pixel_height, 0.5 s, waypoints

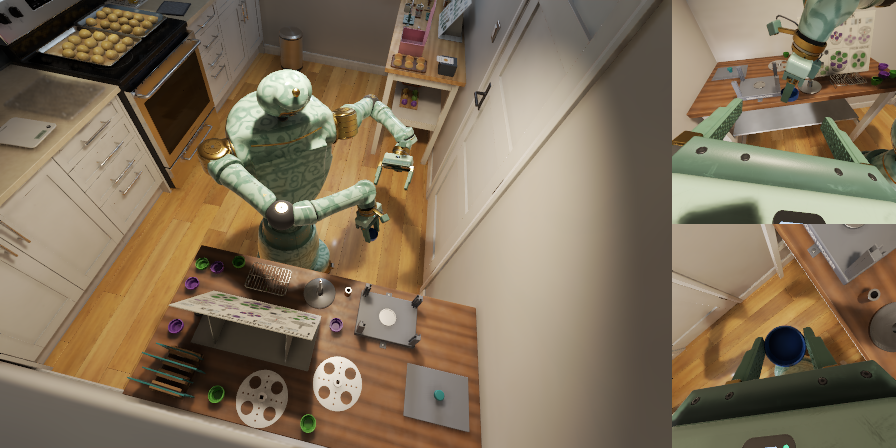R 214 1003 634, 28 94 -20, -59 0 -81, 53. L 281 905 805, -30 35 -89, -88 26 40, 110. Base. Camera 1164, 6 83 56, 100 -7 0

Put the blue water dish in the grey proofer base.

R371233161500500500490 L390183259500500500500 B576571392
